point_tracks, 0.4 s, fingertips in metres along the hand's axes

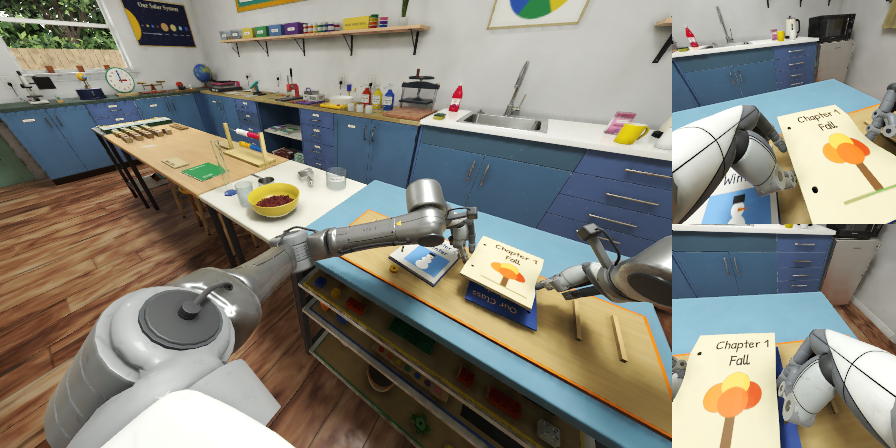R 468 144 512, -36 49 79, 89 -8 45, 0, tips 22 48 87, 19 51 134, 6 47 81, -11 36 72. L 355 79 599, 38 89 25, -66 45 -60, 18, tips 15 -26 134, 16 -75 135, 7 -47 80, -10 -35 73. Base. Camera 488, 0 -80 -59
0: (609.5, 268.7, 0.417)
1: (537.6, 287.0, 0.507)
2: (541.8, 285.2, 0.516)
3 thumb: (0.022, 0.048, 0.087)
4 index: (0.019, 0.051, 0.134)
5 middle: (0.006, 0.047, 0.081)
6 ring: (-0.011, 0.036, 0.072)
10: (456.7, 212.1, 0.569)
11: (465.5, 256.4, 0.588)
12: (469.8, 248.8, 0.611)
13 thumb: (0.015, -0.026, 0.134)
14 index: (0.016, -0.075, 0.135)
15 middle: (0.007, -0.047, 0.080)
16 ring: (-0.010, -0.035, 0.073)
base: (0.000, 0.000, 0.000)

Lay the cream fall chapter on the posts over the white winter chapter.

0: (544.3, 249.0, 0.461)
1: (489.0, 268.5, 0.553)
2: (493.9, 267.4, 0.561)
3 thumb: (0.023, 0.048, 0.086)
10: (421.4, 199.6, 0.619)
11: (429.6, 241.2, 0.636)
12: (435.5, 235.0, 0.658)
13 thumb: (0.014, -0.026, 0.134)
